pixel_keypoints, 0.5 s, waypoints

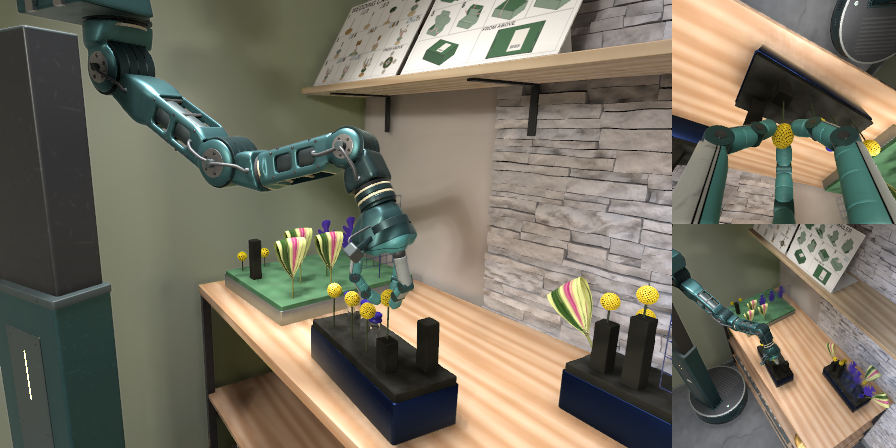R 85 116 749, 10 92 38, -46 -29 84, 20, tips 0 -18 151, 15 9 151, -17 10 151. Base. Camera 489, 1 -98 -21

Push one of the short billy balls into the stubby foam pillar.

R545536510554639518546629500t500511495i490490494m511489493 B500500500
